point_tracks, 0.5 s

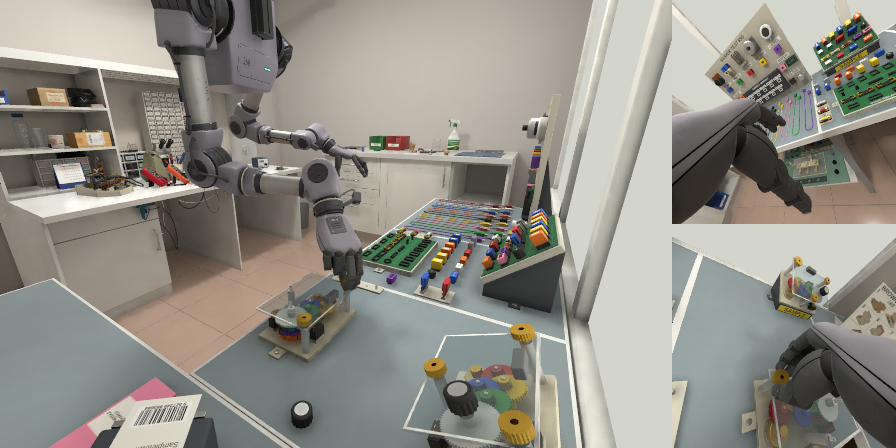R 23 116 626, 1 95 32, 37 29 -88, 18, tips 13 30 124, 22 63 126, 5 62 125, -12 42 56, -28 39 51. L 59 -187 1207, 25 94 25, -94 17 29, 96, tips 15 12 123, 26 -105 124, 5 -106 125, -16 -106 122, -40 -102 103. Base. Camera 391, -1 -95 -31
0: (346.2, 224.2, 0.588)
1: (342.5, 275.0, 0.643)
2: (349.8, 283.3, 0.610)
3: (0.013, 0.030, 0.124)
4: (0.022, 0.063, 0.126)
5: (0.005, 0.062, 0.125)
6: (-0.012, 0.042, 0.056)
7: (-0.028, 0.039, 0.051)
10: (342.6, 146.2, 1.177)
11: (336.1, 179.3, 1.224)
12: (363.8, 173.1, 1.191)
13: (0.015, 0.012, 0.123)
14: (0.026, -0.105, 0.124)
15: (0.005, -0.106, 0.125)
16: (-0.016, -0.106, 0.122)
17: (-0.040, -0.102, 0.103)
base: (0.000, 0.000, 0.000)

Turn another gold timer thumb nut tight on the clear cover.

0: (347.0, 224.0, 0.586)
1: (350.4, 276.9, 0.633)
2: (343.8, 281.3, 0.616)
3: (0.018, 0.049, 0.118)
4: (0.021, 0.053, 0.123)
5: (0.005, 0.054, 0.122)
7: (-0.028, 0.040, 0.051)
10: (342.8, 146.2, 1.177)
11: (336.3, 179.3, 1.224)
12: (364.1, 173.0, 1.190)
